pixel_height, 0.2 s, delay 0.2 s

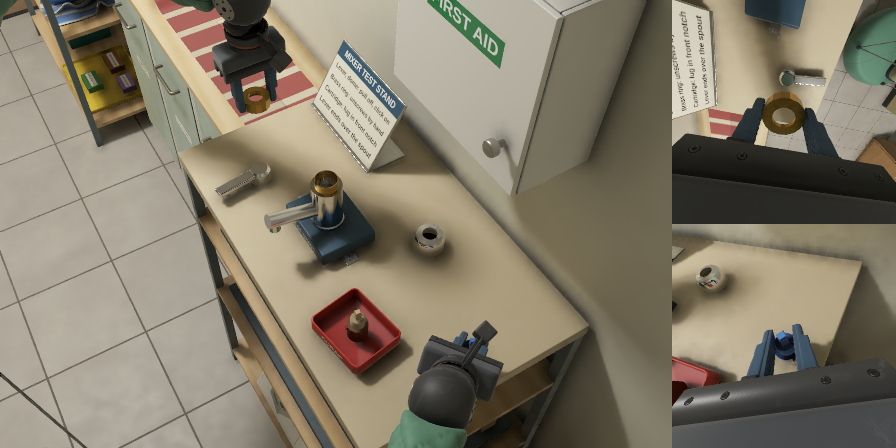R 199 1039 564, 35 59 73, 90 0 -43, 23. L -150 884 958, 0 100 0, -87 0 -49, 48. Base. Camera 1090, -1 79 61, 100 1 0

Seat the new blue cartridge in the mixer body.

R468326083500505500478 L255098206500500500490 B500500500
